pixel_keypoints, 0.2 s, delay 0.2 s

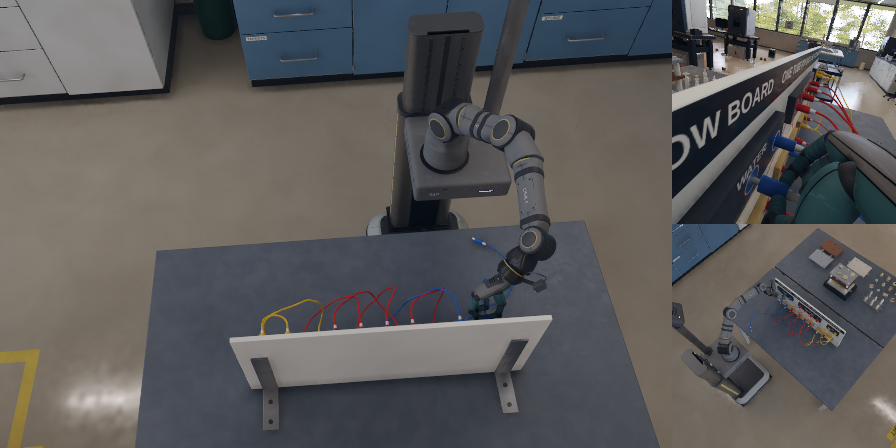R 347 224 1444, 3 92 40, -100 2 2, 2, tips 14 27 90, 15 47 91, 5 37 53. Base. Camera 1574, -3 -54 -84

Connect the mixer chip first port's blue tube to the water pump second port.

R652576500651644498644645498t505528479i506475478m500500500 B500500500
